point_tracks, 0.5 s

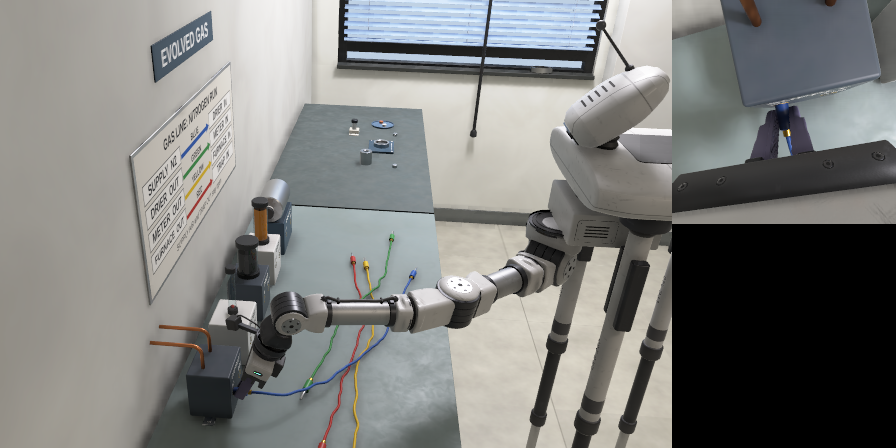R -193 340 1292, -46 76 45, 9 -47 88, 14. Base. Camera 1812, 2 -89 -46
0: (265.5, 348.9, 1.238)
1: (239.6, 393.9, 1.277)
2: (243.3, 382.3, 1.307)
base: (0.000, 0.000, 0.000)

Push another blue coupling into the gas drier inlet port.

0: (265.7, 348.0, 1.237)
1: (238.3, 397.5, 1.264)
2: (244.8, 377.2, 1.317)
